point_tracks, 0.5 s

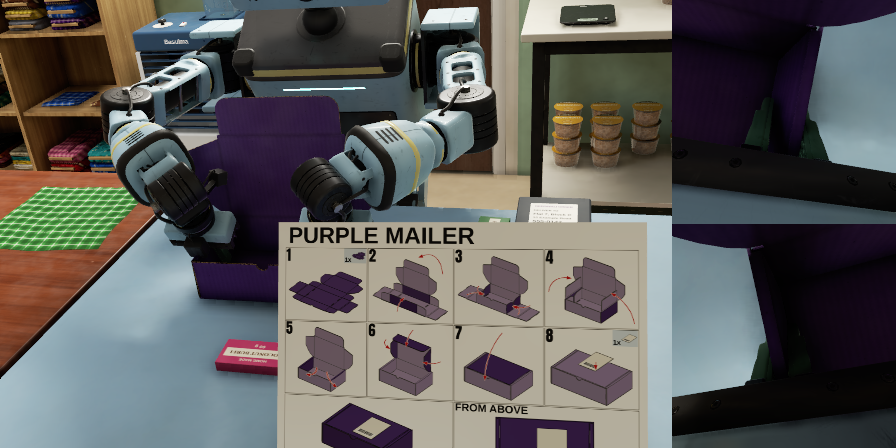R -204 59 1370, 20 53 83, 96 5 -26, 9. L 19 58 1300, 20 52 83, 97 5 -26, 23. Base. Camera 695, -10 -88 -47
0: (196.3, 220.4, 1.270)
1: (212.1, 255.7, 1.373)
2: (227.4, 256.7, 1.366)
10: (332.2, 219.9, 1.201)
11: (359.0, 258.3, 1.295)
12: (334.0, 256.8, 1.306)
base: (0.000, 0.000, 0.000)

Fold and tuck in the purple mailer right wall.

0: (195.9, 221.6, 1.270)
1: (213.0, 256.2, 1.373)
2: (224.2, 257.2, 1.368)
10: (334.7, 217.7, 1.199)
11: (358.5, 256.1, 1.293)
12: (342.2, 255.4, 1.301)
